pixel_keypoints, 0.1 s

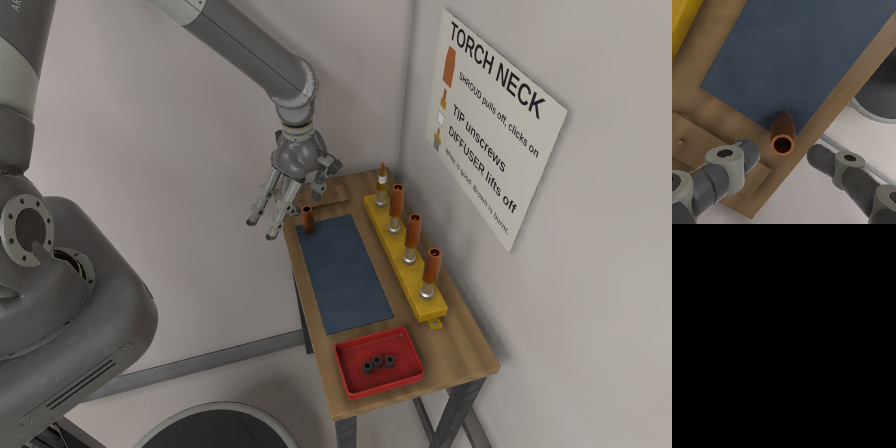R -67 -53 942, 3 69 72, -68 55 -50, 39, tips 0 -33 176, 30 124 157, 0 30 178, -30 125 157. Base. Camera 1611, -3 -69 -73

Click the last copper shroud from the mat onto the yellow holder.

R465406514478460513459480513t500500500i500500500m500500500r500500500 B500500500
